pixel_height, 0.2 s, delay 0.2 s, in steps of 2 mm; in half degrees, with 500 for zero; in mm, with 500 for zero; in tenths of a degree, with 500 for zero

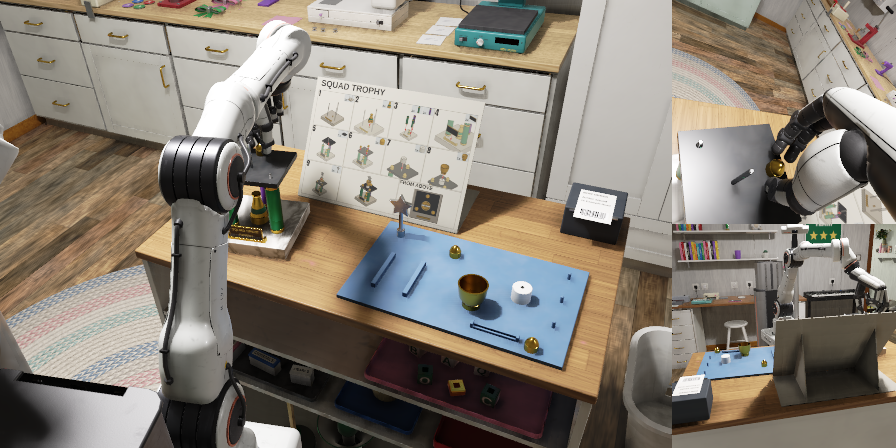R -204 668 1222, 1 100 0, -53 0 85, 32, tips 21 40 177, 33 93 178, 9 93 178, -14 57 94, -30 55 84. Base. Camera 1650, -3 59 80, 100 5 0

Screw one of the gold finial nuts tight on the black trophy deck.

R259139495500473501503t500498500i500501500m501501500r500500499l500500500 B500500500
